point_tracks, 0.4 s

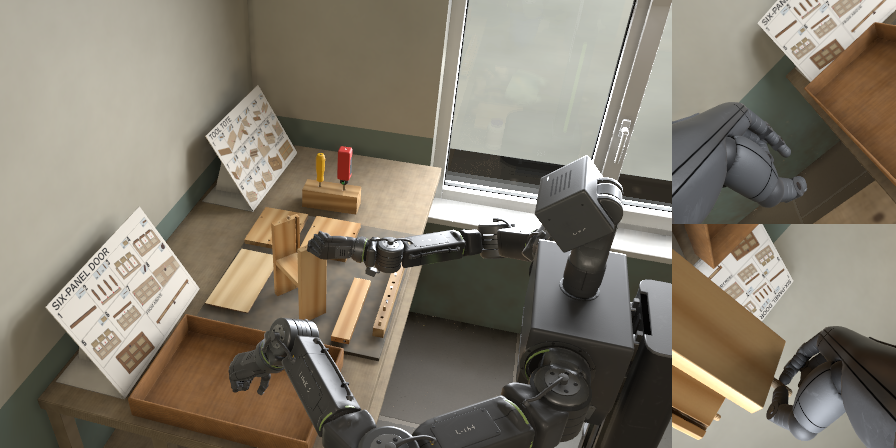R -57 36 1721, -63 -46 62, -77 30 -56, 0, tips 15 30 90, 16 46 91, 6 38 54, -9 36 48, -18 35 44. L -165 319 1317, -1 82 58, 96 18 -23, 14, tips 13 -21 104, 13 -58 106, 5 -36 63, -9 -34 56, -18 -33 50. Base. Camera 2134, 2 -81 -58
0: (342.8, 260.3, 1.646)
1: (315.7, 235.9, 1.726)
2: (309.5, 238.4, 1.715)
3: (0.015, 0.030, 0.090)
4: (0.016, 0.046, 0.091)
5: (0.006, 0.038, 0.054)
6: (-0.009, 0.036, 0.048)
7: (-0.018, 0.035, 0.044)
10: (246.2, 342.8, 1.247)
11: (258.2, 388.6, 1.313)
12: (242.0, 384.6, 1.320)
13: (0.013, -0.021, 0.104)
14: (0.013, -0.058, 0.106)
15: (0.005, -0.036, 0.063)
16: (-0.009, -0.034, 0.056)
17: (-0.018, -0.033, 0.050)
base: (0.000, 0.000, 0.000)

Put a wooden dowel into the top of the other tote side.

0: (342.7, 260.5, 1.647)
1: (315.9, 236.0, 1.728)
2: (309.0, 238.7, 1.715)
3: (0.014, 0.028, 0.090)
4: (0.016, 0.048, 0.091)
6: (-0.009, 0.035, 0.048)
7: (-0.018, 0.035, 0.043)
10: (246.0, 342.7, 1.247)
11: (258.0, 388.5, 1.313)
12: (242.0, 384.6, 1.321)
16: (-0.009, -0.034, 0.055)
